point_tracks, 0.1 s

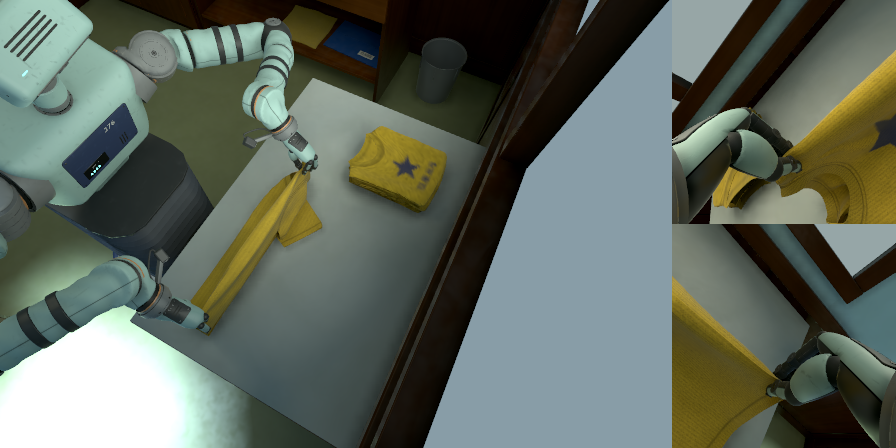R -280 203 782, -1 42 91, 88 43 -19, 0, tips 13 28 105, 18 40 105, 4 41 106. L -79 -136 942, -1 42 91, -88 -43 19, 0, tips 13 -28 105, 18 -40 105, 3 -39 106. Base. Camera 912, 1 -42 -91
0: (180.4, 307.5, 0.674)
1: (197.6, 317.6, 0.784)
2: (205.4, 322.2, 0.780)
3: (0.013, 0.028, 0.105)
4: (0.018, 0.040, 0.105)
5: (0.004, 0.041, 0.106)
10: (300.4, 139.6, 0.834)
11: (300.4, 167.6, 0.944)
12: (307.2, 170.9, 0.940)
13: (0.013, -0.028, 0.105)
14: (0.018, -0.040, 0.105)
15: (0.003, -0.039, 0.106)
base: (0.000, 0.000, 0.000)

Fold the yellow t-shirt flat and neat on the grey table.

0: (184.5, 310.4, 0.683)
1: (200.9, 320.0, 0.794)
2: (208.6, 324.5, 0.790)
3: (0.020, 0.073, 0.076)
4: (0.014, 0.012, 0.086)
5: (0.005, 0.025, 0.095)
10: (302.5, 143.5, 0.843)
11: (302.6, 170.8, 0.954)
12: (309.4, 174.0, 0.950)
13: (0.019, -0.073, 0.076)
14: (0.013, -0.012, 0.086)
15: (0.005, -0.024, 0.095)
